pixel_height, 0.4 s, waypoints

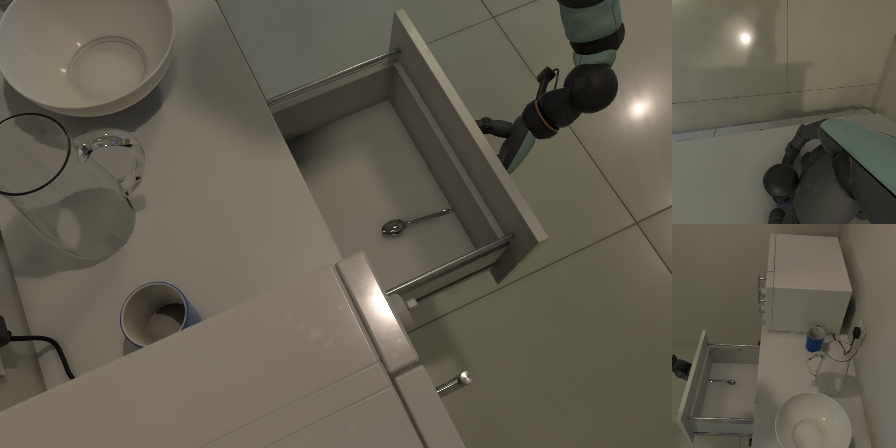R 215 925 493, -95 29 10, 21 87 -45, 26, tips 15 18 109, 24 76 109, 5 43 74, -11 40 66, -27 38 59. Base. Camera 1007, 0 93 36, 100 0 0

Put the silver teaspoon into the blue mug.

R472146092500500500501t500499500i500500500m500500500r500500500l500500500 B500500500
